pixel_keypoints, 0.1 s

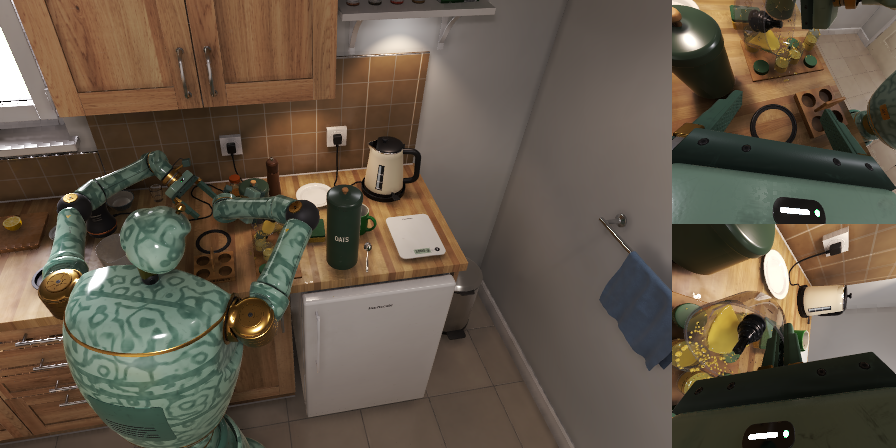R -221 -70 1631, 54 -10 83, 32 -89 -32, 3. L -448 -65 1636, 72 65 24, -29 60 -75, 110. Base. Camera 1215, 2 -74 -67

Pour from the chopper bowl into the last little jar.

R410472500434470499435465501 L340435500 B500500500
